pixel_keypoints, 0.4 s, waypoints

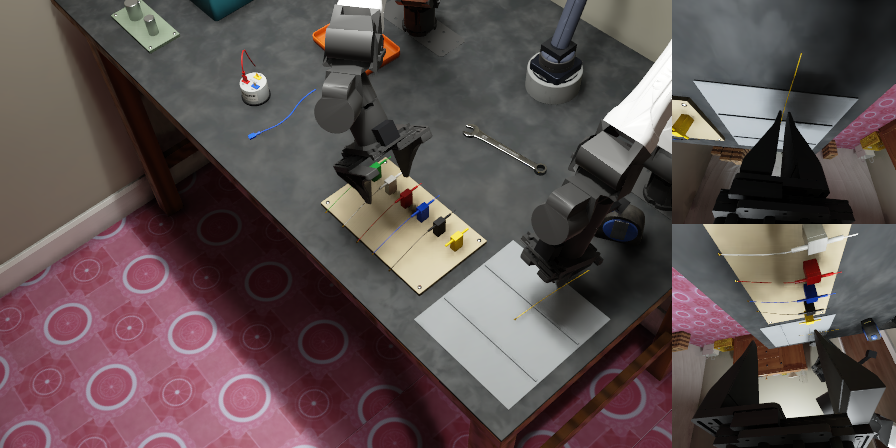R 77 -63 1300, 44 82 37, 77 -55 31, 75. L 344 84 1266, -22 73 65, 54 65 -54, 8. Camera 1933, -9 -59 -81

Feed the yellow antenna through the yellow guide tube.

R515341500525464500570415500 L752511508726603508713583508
